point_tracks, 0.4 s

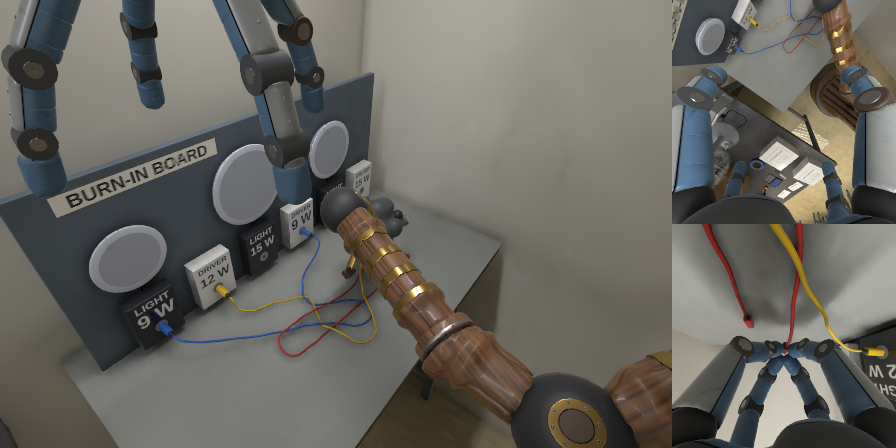R 122 23 890, 38 16 91, -33 -89 30, 5, tips 0 -15 177, 16 6 178, 1 10 175, -10 -1 175. L -102 -78 290, -2 80 60, 73 -40 55, 195, tips 0 110 179, 110 0 179, 0 -110 179, -110 0 179. Camera 616, 2 -80 -60
0: (370.5, 224.6, 0.781)
1: (387.1, 237.3, 0.886)
2: (383.2, 227.8, 0.894)
3: (0.000, -0.015, 0.177)
4: (0.016, 0.006, 0.178)
5: (0.001, 0.010, 0.175)
6: (-0.010, -0.001, 0.175)
10: (165.8, -69.2, 0.218)
11: (309.8, 96.0, 0.350)
12: (46.8, 168.6, 0.230)
13: (0.000, 0.110, 0.179)
14: (0.110, 0.000, 0.179)
15: (0.000, -0.110, 0.179)
16: (-0.110, 0.000, 0.179)

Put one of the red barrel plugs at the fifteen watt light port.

0: (363.9, 225.4, 0.743)
1: (372.7, 234.2, 0.858)
2: (368.0, 227.1, 0.862)
3: (0.000, -0.010, 0.175)
4: (0.006, 0.000, 0.173)
5: (0.000, 0.008, 0.173)
6: (-0.007, 0.000, 0.173)
10: (166.1, -69.0, 0.218)
11: (309.8, 96.1, 0.350)
12: (47.0, 168.6, 0.230)
